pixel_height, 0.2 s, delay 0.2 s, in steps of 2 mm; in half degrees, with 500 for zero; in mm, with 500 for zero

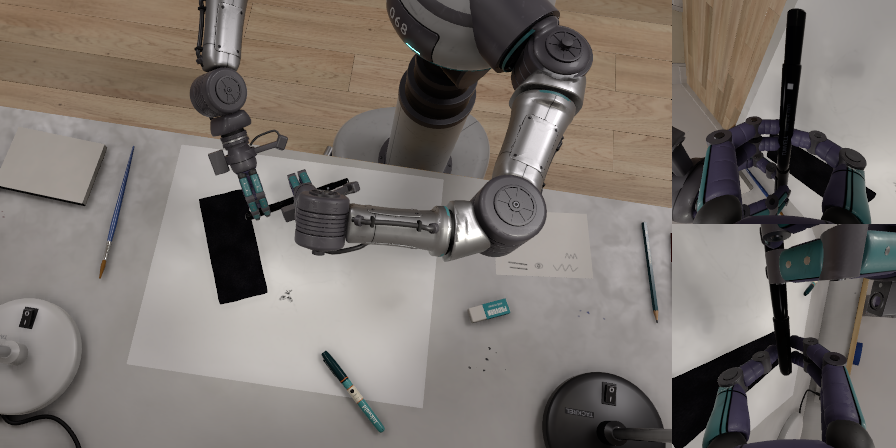R -105 792 286, 30 55 -78, 18 -84 -52, 6, tips 0 -9 95, 8 9 97, -8 9 97. L -46 797 311, -19 84 51, 29 54 -79, 4, tips 0 9 83, 8 -7 84, -8 -6 84. Camera 1624, 0 95 32, 100 0 0

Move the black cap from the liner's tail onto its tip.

R259209416500500500503t500497500i500503499m500502500 L301194414500500500496t500492495i500508496m500507496
